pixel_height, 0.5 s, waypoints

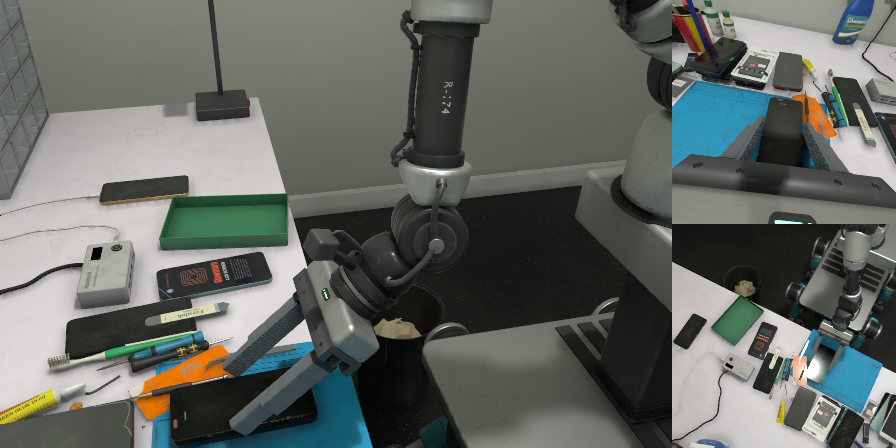R -107 520 475, -73 66 -18, -24 0 97, 73. Camera 555, 0 54 84, 100 0 0

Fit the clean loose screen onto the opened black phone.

R241395029500499500515
